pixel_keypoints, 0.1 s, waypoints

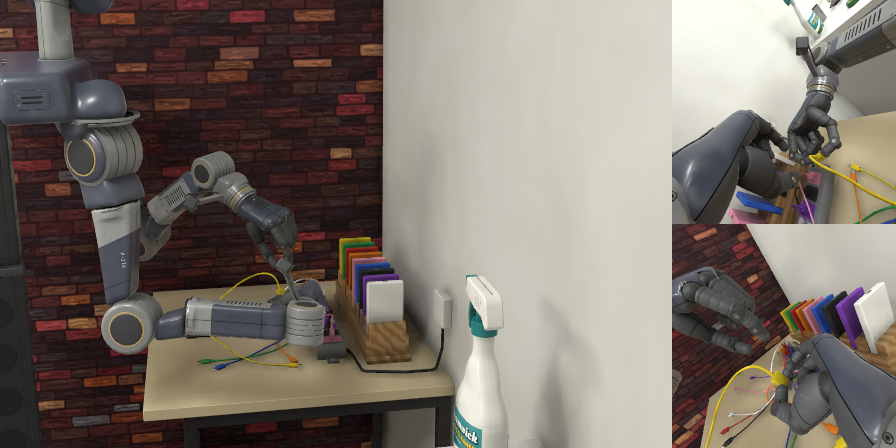R -109 146 1778, -63 12 77, 70 -34 63, 5, tips 18 33 106, 18 60 108, 6 45 62, -10 43 55, -22 42 50. L -110 73 1778, 35 92 20, -68 11 72, 17, tips 15 -25 125, 15 -69 126, 7 -44 74, -10 -41 66, -21 -39 60. Base. Camera 739, -1 -97 -26

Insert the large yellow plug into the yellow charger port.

R481602502442607504449601501t500507496i501493496m500500500r500499500l501499501 L423472498437556502452554500t500500500i500500500m500500500r500500500l500500500 B499499500
